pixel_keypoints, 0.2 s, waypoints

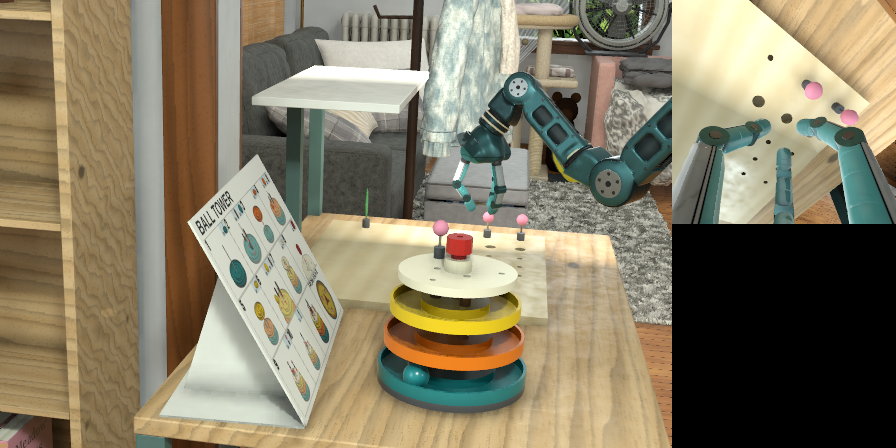R 303 -40 1985, 2 96 26, 99 1 -11, 35, tips 0 -26 152, 22 13 152, -22 13 152. Base. Camera 585, 3 -96 -27

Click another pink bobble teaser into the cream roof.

R653388519636471521665473519t500500500i501500500m500499500 B500500500
